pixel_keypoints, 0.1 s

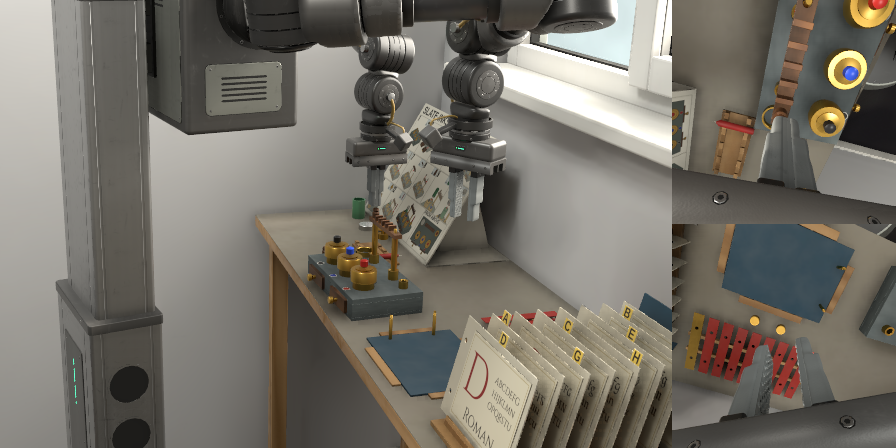R 205 -21 1565, -2 95 30, -77 -21 60, 22. L 75 -48 1905, -2 95 30, -94 8 -33, 0. Base. Camera 701, 3 -95 -30

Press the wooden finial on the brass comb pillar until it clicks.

R631370500 L540378501533468501542467501 B500500500
